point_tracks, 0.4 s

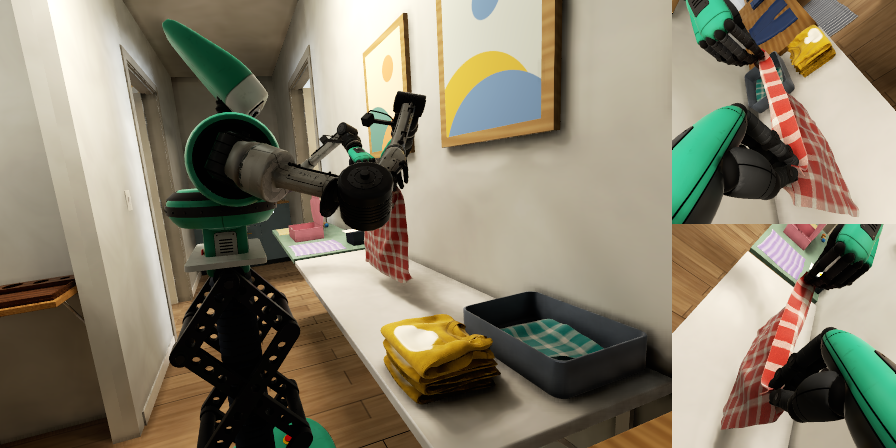R 155 -104 901, 10 98 15, -23 -13 97, 0, tips 16 41 125, 22 52 126, 5 49 126, -13 47 121, -28 49 109. L 84 -134 1131, 10 98 16, -36 -11 93, 0, tips 15 -41 125, 21 -53 126, 5 -49 127, -13 -47 122, -28 -49 109. Base. Camera 408, -9 -98 -16
0: (388.1, 140.8, 0.883)
1: (392.8, 185.3, 0.892)
2: (390.0, 185.2, 0.911)
3: (0.016, 0.041, 0.125)
4: (0.022, 0.052, 0.126)
5: (0.005, 0.049, 0.126)
6: (-0.013, 0.047, 0.121)
7: (-0.028, 0.049, 0.109)
10: (356.3, 148.9, 1.112)
11: (358.1, 184.2, 1.141)
12: (360.5, 184.2, 1.122)
13: (0.015, -0.041, 0.125)
14: (0.021, -0.053, 0.126)
15: (0.005, -0.049, 0.127)
16: (-0.013, -0.047, 0.122)
17: (-0.028, -0.049, 0.109)
base: (0.000, 0.000, 0.000)

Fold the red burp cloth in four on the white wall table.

0: (404.7, 142.3, 0.899)
1: (409.4, 186.0, 0.907)
2: (406.2, 185.9, 0.927)
3: (0.020, 0.081, 0.102)
4: (0.019, 0.029, 0.115)
5: (0.005, 0.036, 0.119)
10: (369.9, 150.2, 1.127)
11: (371.4, 185.0, 1.156)
12: (374.0, 185.0, 1.137)
13: (0.021, -0.080, 0.102)
14: (0.019, -0.029, 0.115)
15: (0.005, -0.036, 0.119)
